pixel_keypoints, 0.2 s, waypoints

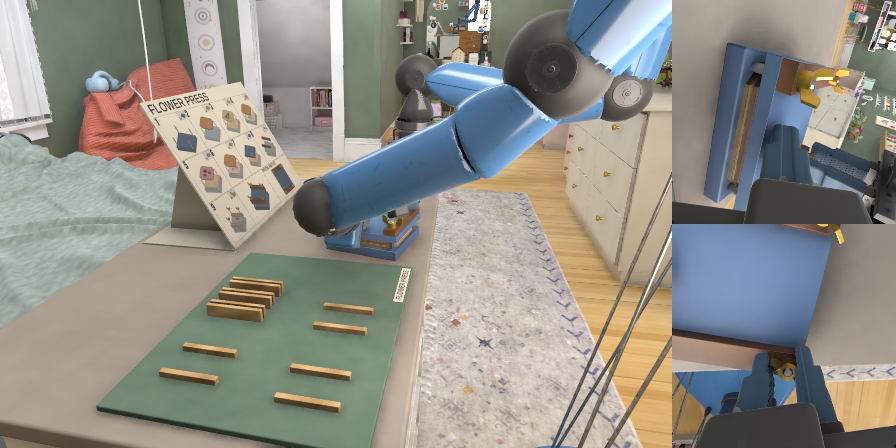R 140 -44 920, 0 93 36, 9 -36 93, 21. L 43 -3 856, 28 9 96, 11 -99 6, 0. Base. Camera 362, -2 -93 -36

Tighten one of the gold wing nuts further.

R576369504573468508574461498 L507495506524498506523519504 B500500500
